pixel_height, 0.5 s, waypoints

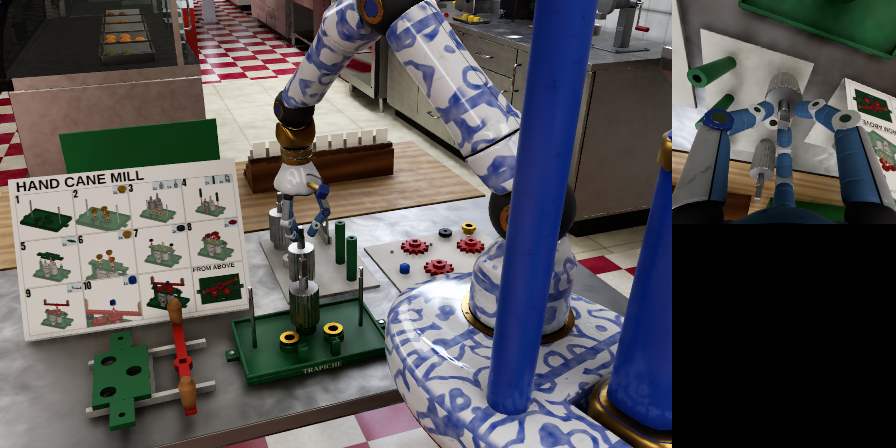R -78 552 1086, 1 100 0, -100 1 -7, 27, tips 0 -21 146, 19 11 146, -18 11 147. Base. Camera 689, -1 44 90, 100 1 0

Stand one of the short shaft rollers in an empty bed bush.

R300237120500500500473t500508500i491495500m508495500 B500500500
